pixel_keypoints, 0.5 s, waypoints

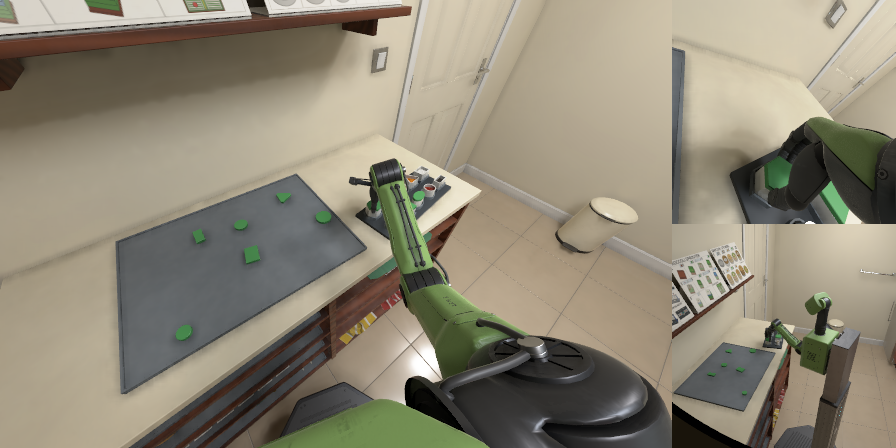R 133 -72 772, -1 66 75, 23 -73 65, 42, tips 15 15 124, 23 72 126, 6 73 125, -10 42 56. Base. Head -18 48. Camera 592, 0 -67 -74

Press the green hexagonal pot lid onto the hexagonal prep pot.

R541415474534474464536448488t500486500i500518500m500518500r500499505 B500500500 E501500
